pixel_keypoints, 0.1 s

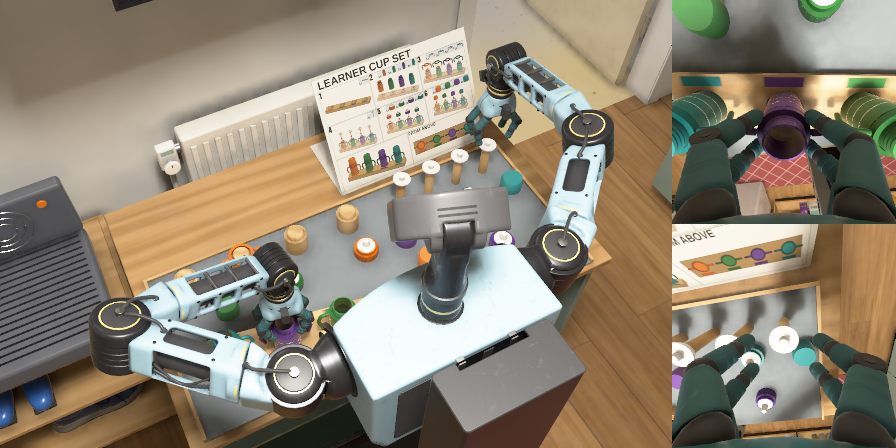R 371 -221 1700, 2 59 81, 95 -25 16, 59, tips 18 -37 131, 19 38 131, -19 37 131, -19 -37 131. L -105 208 1452, 3 60 80, 96 -25 15, 41, tips 19 28 130, 19 -29 131, -19 -29 131, -19 29 131. Base. Camera 1403, -3 -59 -81

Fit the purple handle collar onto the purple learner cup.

R660307500638366500666356500t500500500m500500500r500500500 L443605501464643501433656500t500503500i500497500m500497500r500503500 B500500500
